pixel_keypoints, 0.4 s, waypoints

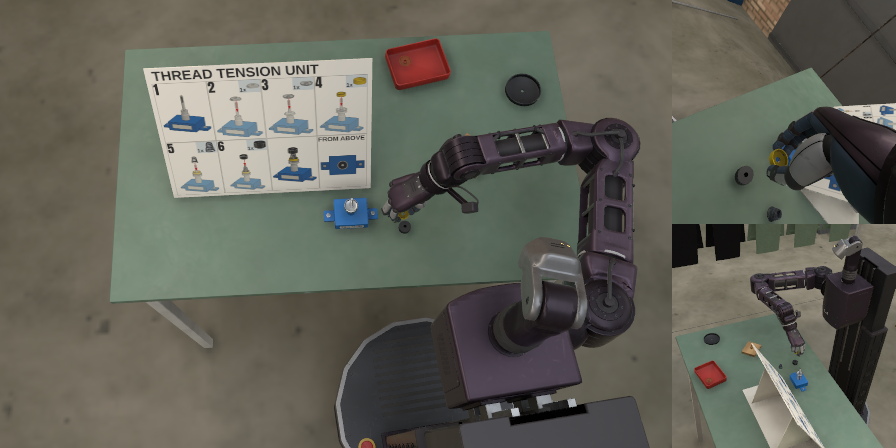R 133 -21 1267, 0 32 95, -96 26 -9, 17, tips 13 23 104, 20 53 106, 5 54 105, -9 34 51, -18 33 46. Base. Camera 1278, 0 -33 -94

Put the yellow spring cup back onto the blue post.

R532425484534459485523464486t501506499i499496499m500497499r500500500l500500500 B500500500
